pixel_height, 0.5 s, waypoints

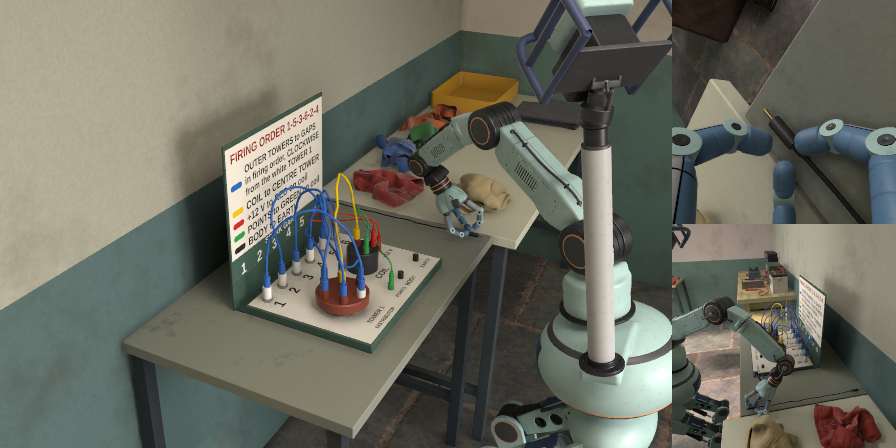R 399 1034 1926, 57 79 -23, -73 61 30, 21, tips 0 -18 132, 16 9 133, -16 10 133. Base. Camera 1048, 0 47 89, 100 0 0

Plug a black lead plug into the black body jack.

R470233004500500500494t500504500i496499500m504498500
